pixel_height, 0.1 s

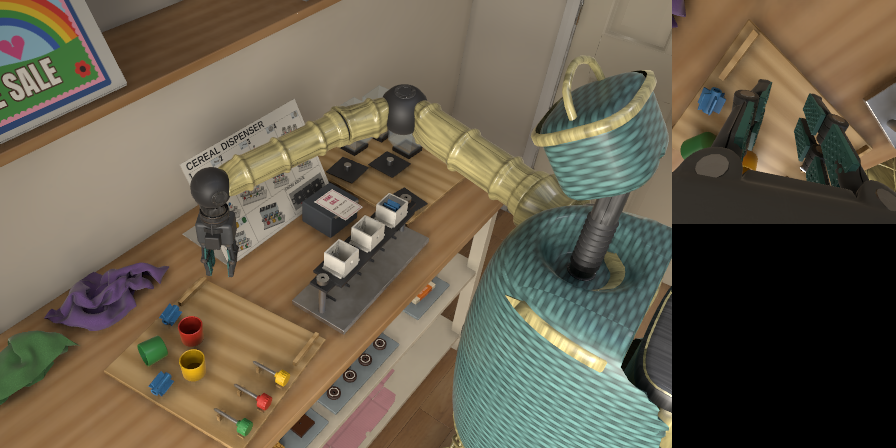R -236 1084 1041, 0 100 0, 100 0 -6, 38. Base. Camera 1229, 2 67 74, 100 -3 0

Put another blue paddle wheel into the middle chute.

R199274132500513501500 B500500500
